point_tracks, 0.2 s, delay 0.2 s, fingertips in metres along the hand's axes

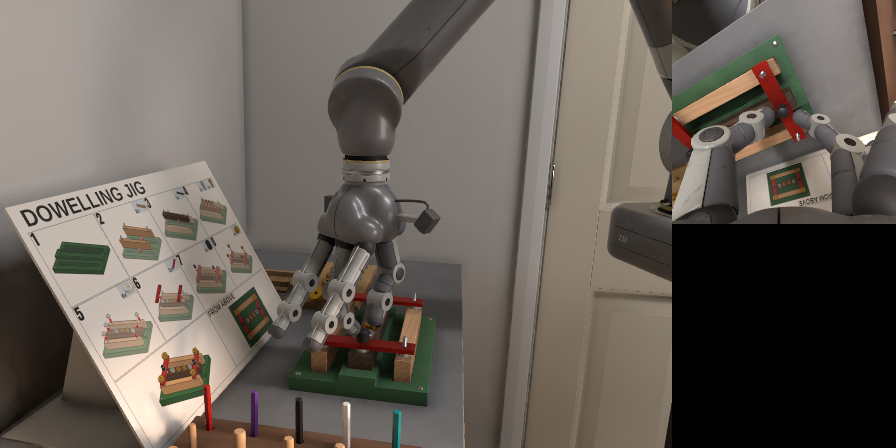R 36 119 742, -1 98 20, -67 14 -73, 22, tips 0 -24 176, 30 124 157, 0 22 178, -30 122 160. Base. Camera 1243, 2 -97 -23
0: (363.7, 224.3, 0.718)
1: (372.2, 310.2, 0.757)
2: (351.8, 318.6, 0.727)
3 thumb: (0.000, -0.024, 0.176)
4 index: (0.030, 0.124, 0.157)
5 middle: (0.000, 0.022, 0.178)
6 ring: (-0.030, 0.122, 0.160)
base: (0.000, 0.000, 0.000)

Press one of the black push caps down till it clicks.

0: (363.9, 222.7, 0.718)
1: (372.2, 308.9, 0.756)
2: (352.4, 317.0, 0.727)
3 thumb: (0.000, -0.022, 0.176)
4 index: (0.030, 0.125, 0.156)
5 middle: (0.000, 0.019, 0.178)
6 ring: (-0.030, 0.126, 0.156)
